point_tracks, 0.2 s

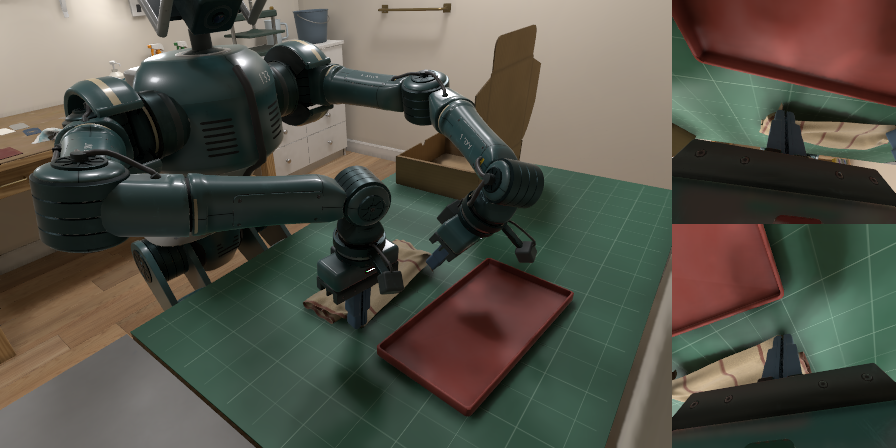R 32 140 653, 1 84 54, -79 34 -51, 2. L 172 62 748, -32 56 76, -73 37 -58, 2. Base. Camera 468, -6 -87 -49
0: (357.9, 252.1, 0.588)
1: (361.9, 313.0, 0.659)
2: (350.7, 319.5, 0.648)
10: (474.7, 219.5, 0.657)
11: (431.3, 261.7, 0.742)
12: (438.8, 256.5, 0.755)
base: (0.000, 0.000, 0.000)

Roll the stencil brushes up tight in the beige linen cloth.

0: (358.7, 253.1, 0.587)
1: (361.9, 314.2, 0.658)
2: (351.7, 320.2, 0.648)
10: (474.3, 219.5, 0.658)
11: (432.0, 262.1, 0.744)
12: (438.9, 257.3, 0.755)
